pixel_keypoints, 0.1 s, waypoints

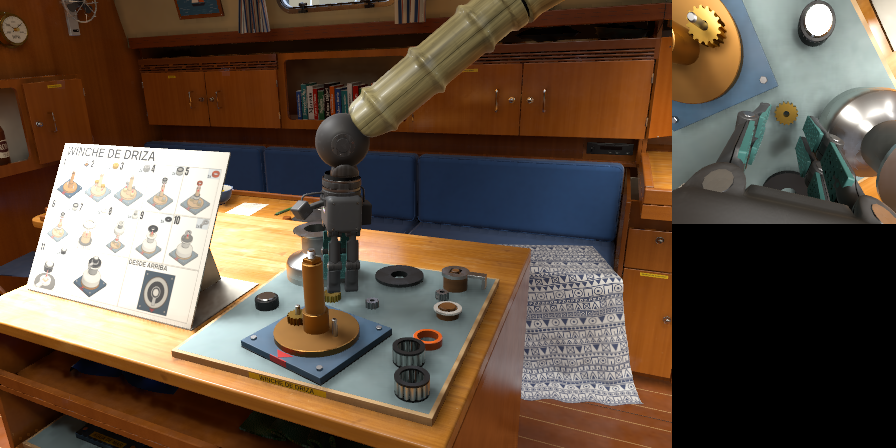R 6 88 935, -2 95 30, -16 -30 94, 45. Base. Camera 435, -5 -95 -32

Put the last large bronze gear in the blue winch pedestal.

R504492507506602507501579507 B500500500
